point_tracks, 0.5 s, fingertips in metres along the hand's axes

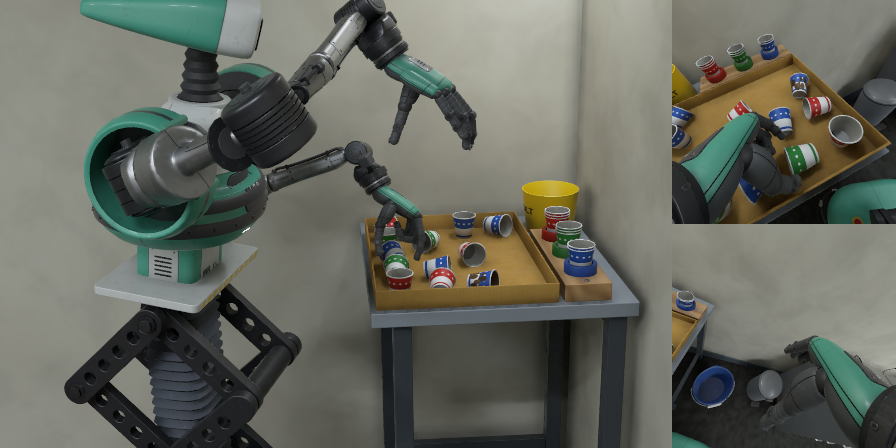R 148 -133 1521, 4 95 32, 96 5 -28, 96, tips 15 -12 123, 21 106 124, 4 106 125, -13 107 122, -28 104 102. L 128 57 1993, -11 99 -6, -99 -11 4, 40, tips 15 -9 124, 15 -85 126, 6 -43 74, -10 -40 66, -21 -39 60. Base. Camera 748, -4 -95 -32
0: (429.4, 60.4, 1.483)
1: (393.8, 136.4, 1.538)
2: (467.3, 138.4, 1.505)
3 thumb: (0.015, -0.012, 0.123)
4 index: (0.021, 0.106, 0.124)
5 middle: (0.004, 0.106, 0.125)
6 ring: (-0.013, 0.107, 0.122)
7 little: (-0.028, 0.104, 0.102)
10: (404.3, 192.7, 2.000)
11: (383.0, 249.2, 1.994)
12: (412.5, 252.5, 1.992)
13 thumb: (0.015, -0.009, 0.124)
14 index: (0.015, -0.085, 0.126)
15 middle: (0.006, -0.043, 0.074)
16 ring: (-0.010, -0.040, 0.066)
17 little: (-0.021, -0.039, 0.060)
base: (0.000, 0.000, 0.000)

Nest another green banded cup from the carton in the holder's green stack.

10: (403.1, 205.8, 2.009)
11: (385.3, 262.5, 2.003)
12: (408.0, 265.1, 2.001)
13 thumb: (0.015, -0.016, 0.124)
14 index: (0.015, -0.078, 0.126)
15 middle: (0.006, -0.043, 0.073)
